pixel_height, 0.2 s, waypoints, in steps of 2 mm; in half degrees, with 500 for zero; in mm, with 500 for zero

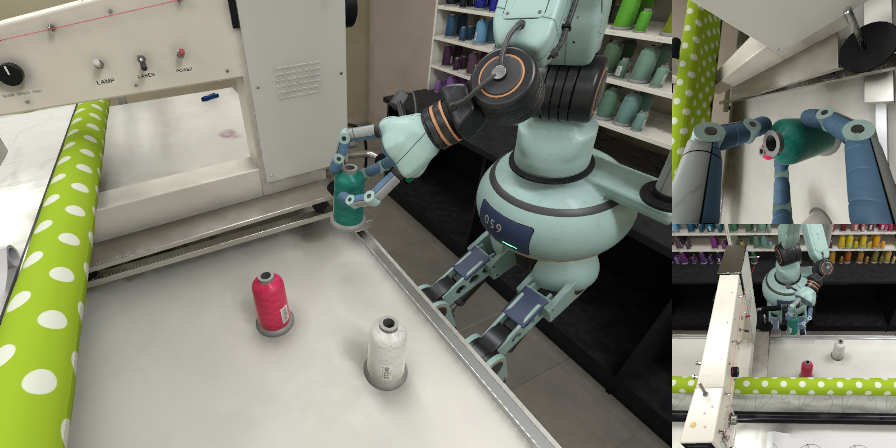R 4 286 506, -79 58 20, 56 81 -15, 42, tips 0 -24 143, 29 12 145, -29 13 145. Camera 1216, -2 59 81, 100 4 0

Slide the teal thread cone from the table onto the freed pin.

R345150480500505499485t500503499i481495493m517494494
